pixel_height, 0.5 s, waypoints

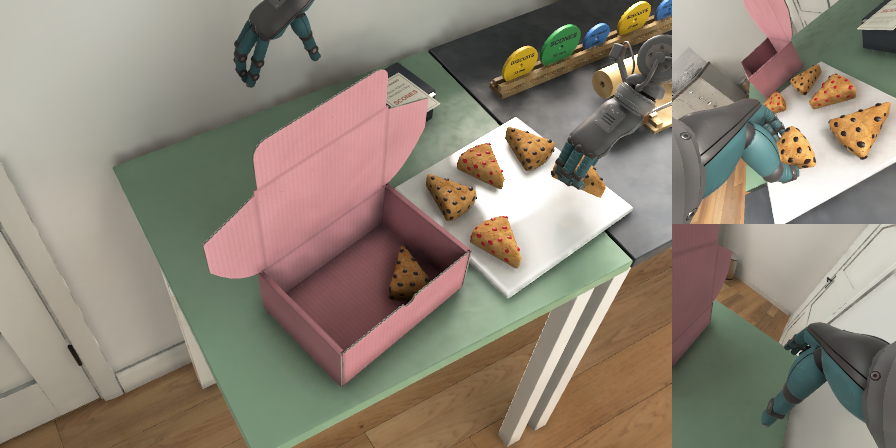R -89 762 919, 0 100 0, -87 0 -49, 96, tips 15 -12 123, 21 106 124, 4 106 125, -13 107 122. L 411 931 851, 1 100 0, 82 -1 57, 46, tips 15 -14 124, 21 -78 126, 4 -72 125, -13 -70 121. Base. Camera 1009, 0 79 62, 100 1 0

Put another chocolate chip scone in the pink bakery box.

R281065247 L525171118500509500483t500492499i500506499m500504499r500501500
